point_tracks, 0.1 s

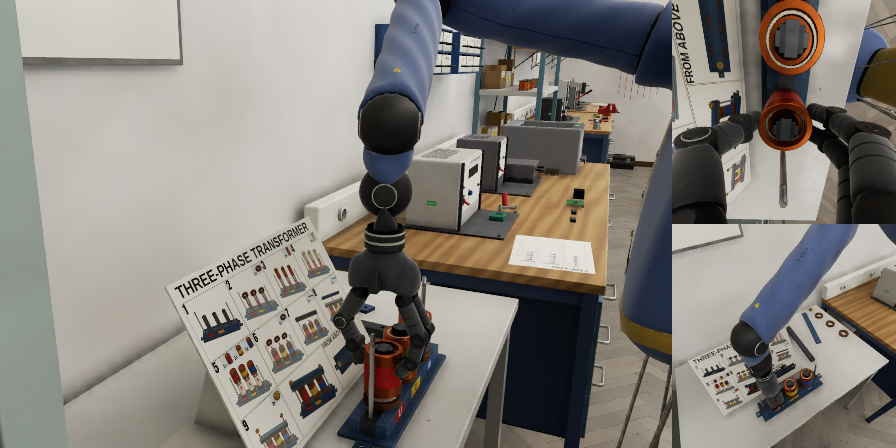R 72 207 939, 0 97 26, 91 11 -40, 51, tips 0 -37 176, 15 37 178, -15 36 178. Base. Camera 551, 1 -97 -26
0: (382.8, 283.2, 0.908)
1: (360.3, 351.1, 0.953)
2: (403.0, 359.9, 0.924)
3: (0.000, -0.037, 0.176)
4: (0.015, 0.037, 0.178)
5: (-0.015, 0.036, 0.178)
base: (0.000, 0.000, 0.000)

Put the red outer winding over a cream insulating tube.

0: (383.2, 288.7, 0.910)
1: (364.8, 356.9, 0.953)
2: (398.1, 364.0, 0.931)
3: (0.000, -0.021, 0.172)
4: (0.015, 0.024, 0.175)
5: (-0.015, 0.024, 0.175)
